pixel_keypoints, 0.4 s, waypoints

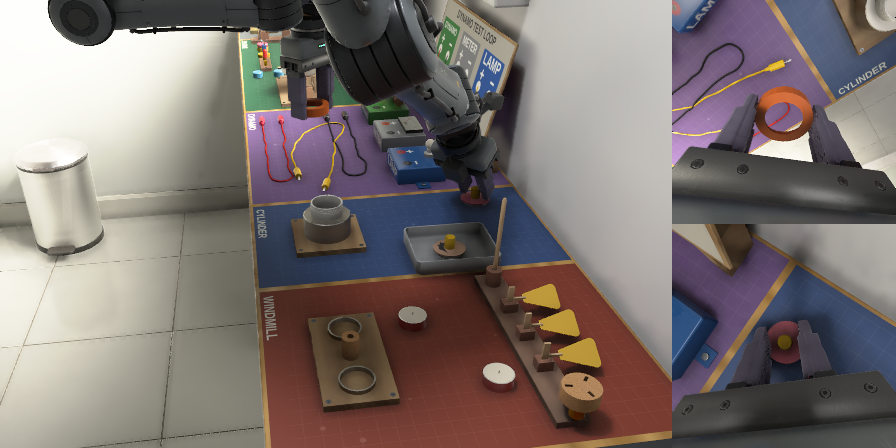R 241 -65 1205, 35 52 78, 79 29 -55, 32. L -41 -201 1199, 1 87 49, -64 38 -67, 56. Base. Camera 566, -2 -87 -49

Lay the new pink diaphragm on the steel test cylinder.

R624379500631439494646445505 L473218500462331503488315497 B500500500
